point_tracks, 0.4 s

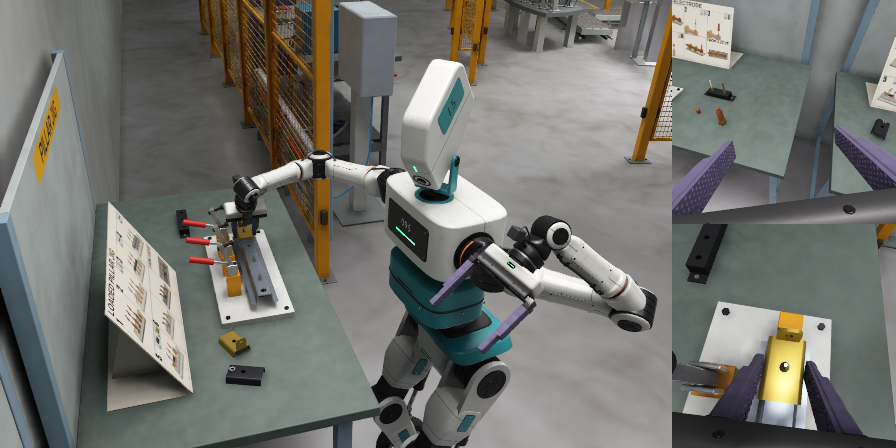R -304 27 2089, -15 50 85, 96 -14 25, 53. L 246 198 1249, -72 70 -4, -57 -56 60, 128. Base. Camera 1130, 1 -87 -49
0: (244.4, 212.5, 1.987)
1: (232.7, 232.7, 2.080)
2: (254.4, 229.5, 2.098)
10: (501.2, 280.1, 1.253)
11: (433.8, 298.9, 1.294)
12: (485.3, 347.5, 1.204)
base: (0.000, 0.000, 0.000)

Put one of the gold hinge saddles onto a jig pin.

0: (244.7, 214.6, 1.991)
1: (231.2, 234.8, 2.083)
2: (256.1, 231.2, 2.104)
10: (501.3, 280.1, 1.253)
11: (433.8, 299.0, 1.294)
12: (485.4, 347.5, 1.204)
